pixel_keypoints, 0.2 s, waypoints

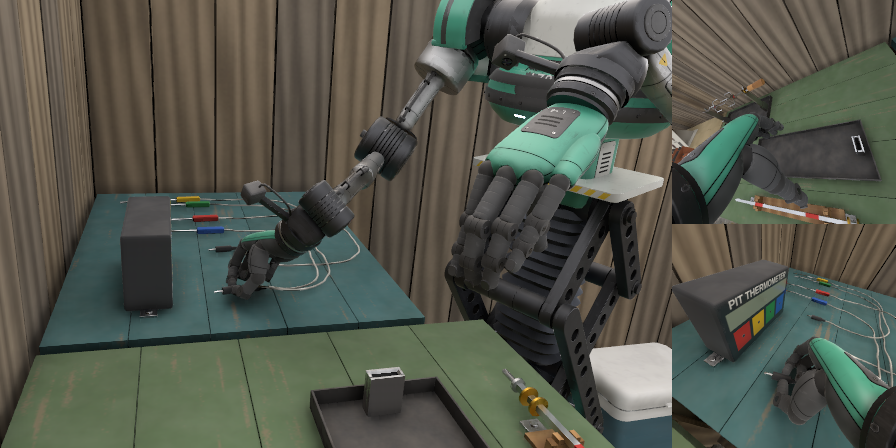R -162 110 899, -48 87 9, -41 -31 85, 1, tips 18 34 106, 19 56 108, 6 45 63, -10 42 56, -22 42 51. L 152 25 517, -7 94 33, 76 -16 63, 96, tips 15 12 123, 21 -106 124, 4 -106 125, -13 -107 122, -28 -104 102. Base. Camera 422, 7 -94 -33

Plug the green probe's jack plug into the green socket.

R421482529388581533386575529t500503499i501496498m500500501r500501499l500500501 L689342501 B500500500
